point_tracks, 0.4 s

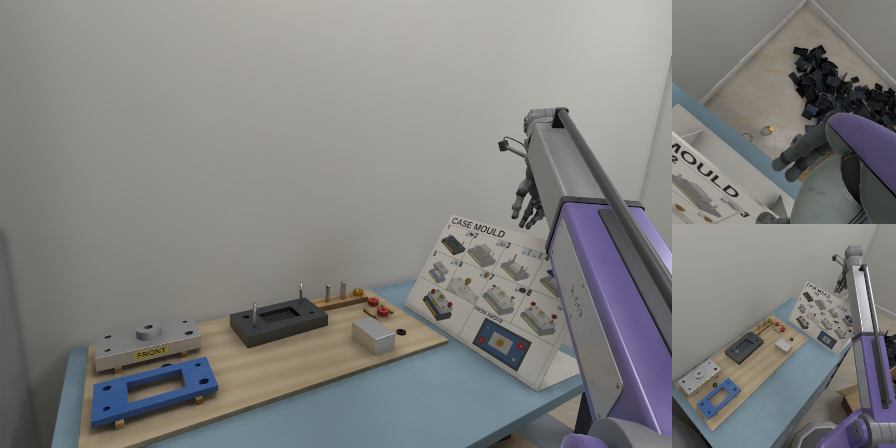R 461 -12 925, -46 89 -5, 74 41 54, 39, tips 15 19 122, 24 73 124, 6 72 123, -8 31 75, -18 31 67. Base. Camera 473, 4 -97 -23
0: (541.4, 175.4, 0.931)
1: (514.9, 213.1, 0.909)
2: (526.0, 222.9, 0.941)
3: (0.015, 0.019, 0.122)
4: (0.024, 0.073, 0.124)
5: (0.006, 0.072, 0.123)
6: (-0.008, 0.031, 0.075)
7: (-0.018, 0.031, 0.067)
base: (0.000, 0.000, 0.000)

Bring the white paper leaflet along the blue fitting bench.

0: (542.5, 173.1, 0.931)
1: (513.7, 208.6, 0.903)
2: (529.0, 222.4, 0.948)
3: (0.015, 0.008, 0.122)
4: (0.024, 0.085, 0.122)
5: (0.006, 0.085, 0.123)
6: (-0.009, 0.031, 0.078)
7: (-0.018, 0.032, 0.070)
